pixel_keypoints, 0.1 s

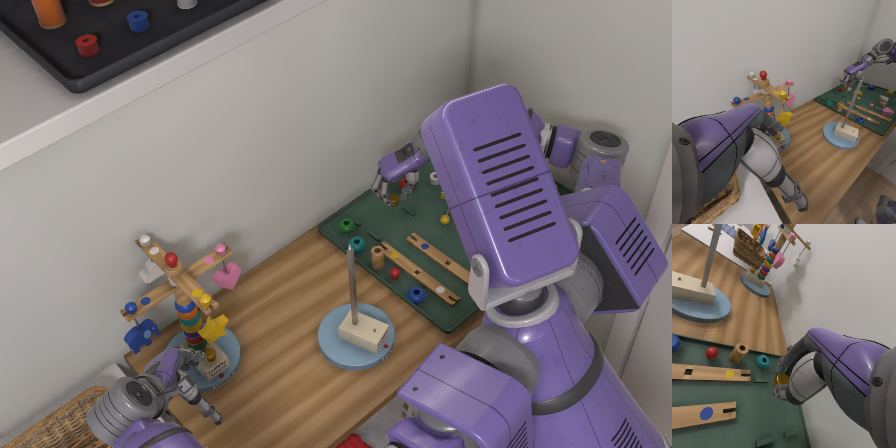R 126 -56 1729, -4 64 77, -98 13 -15, 14, tips 15 31 124, 24 59 125, 6 62 125, -10 43 56. L -203 255 1262, 52 45 73, 35 66 -66, 96, tips 15 12 123, 21 -106 124, 4 -106 125, -13 -107 122. Base. Camera 1344, -6 -69 -72

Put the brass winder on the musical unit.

R559396501558462494549463496t503519494i498488495m500492496r500500500 B500500500
